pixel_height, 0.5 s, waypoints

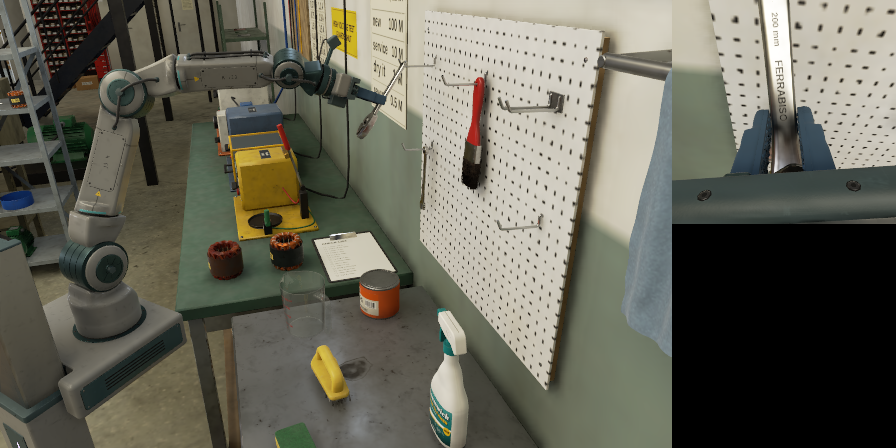R 87 262 1246, 90 39 21, 29 -16 -94, 21. Camera 861, -2 42 91, 100 5 0

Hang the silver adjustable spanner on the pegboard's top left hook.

R383102589503501486479
